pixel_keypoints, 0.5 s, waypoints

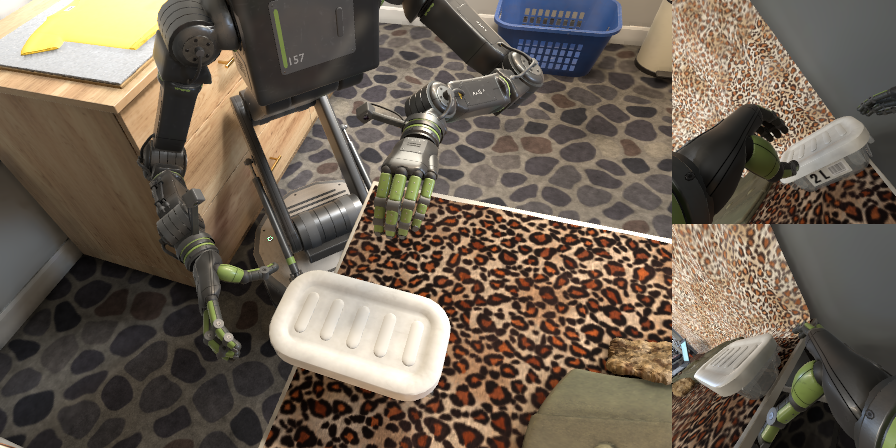R -114 133 709, 93 37 1, -24 64 -73, 96, tips 15 -36 106, 21 130 107, 4 131 108, -13 131 104, -30 123 86. L 75 3 652, -18 98 11, 28 -5 96, 47, tips 15 -16 125, 21 -78 125, 4 -78 125, -12 -78 122, -27 -81 110. Camera 676, -9 -64 -77

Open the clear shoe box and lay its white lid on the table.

R361587510444587506416672507t500500500i500500500m500499500r500499500l499501498 L564381505553501505544503499t500500500i500500501m500501500l500499500
